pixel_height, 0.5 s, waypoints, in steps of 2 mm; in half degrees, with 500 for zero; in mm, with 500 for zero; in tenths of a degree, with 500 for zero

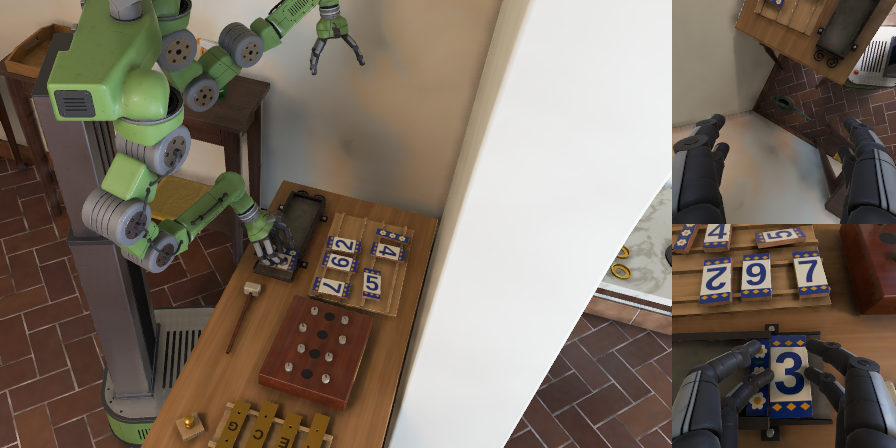R -42 1361 1213, 58 80 -17, -28 0 -96, 48, tips 18 -32 147, 18 32 147, -18 32 147, -18 -20 145. L 87 1047 1715, 21 97 -15, -96 18 -20, 126, tips 18 74 147, 18 -74 147, -18 -74 147, -18 74 147. Base. Camera 2209, 6 71 70, 100 -8 0

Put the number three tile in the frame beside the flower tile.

R282253424500500500501t500500500i500501500m500475494r500520491 L336063581499500500500 B500500500
